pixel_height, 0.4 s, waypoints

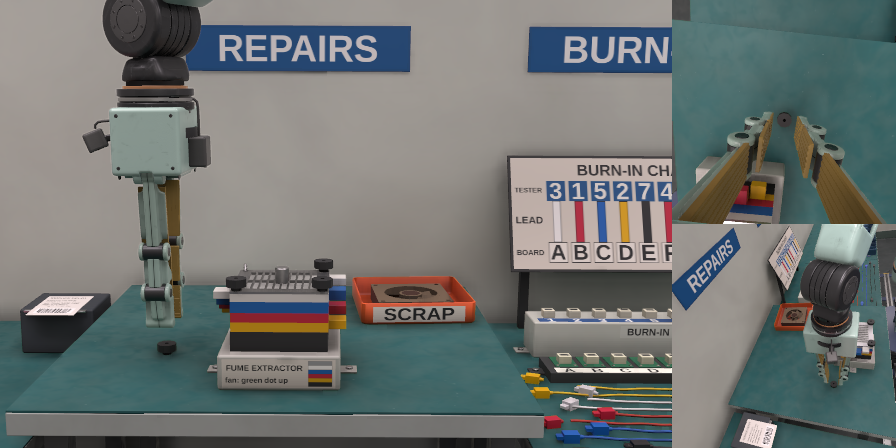R -210 270 998, 1 100 -1, 4 1 100, 32. Base. Camera 334, 0 17 99, 100 0 0

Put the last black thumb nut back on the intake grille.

R165331028501495501499 B500500500
